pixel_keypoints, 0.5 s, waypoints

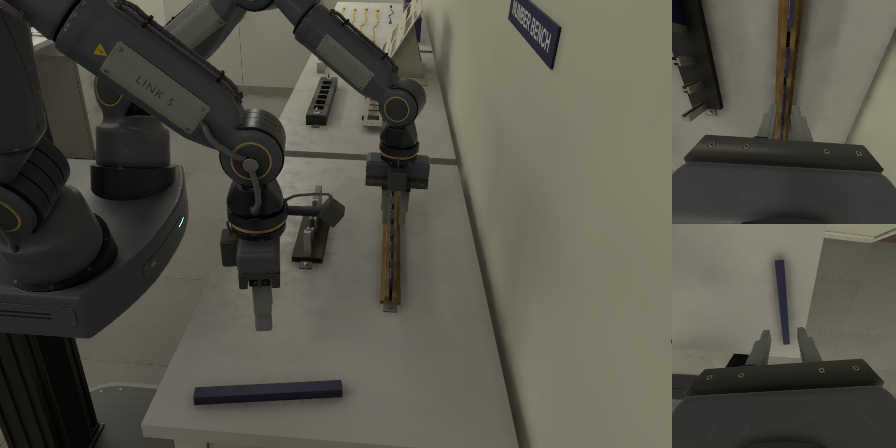R -92 109 746, -1 86 51, 9 51 -86, 38. L 109 -13 1098, -2 86 51, 99 7 -8, 20. Base. Camera 628, 2 -86 -50

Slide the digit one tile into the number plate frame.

R423504501 L560425517566510517545508516
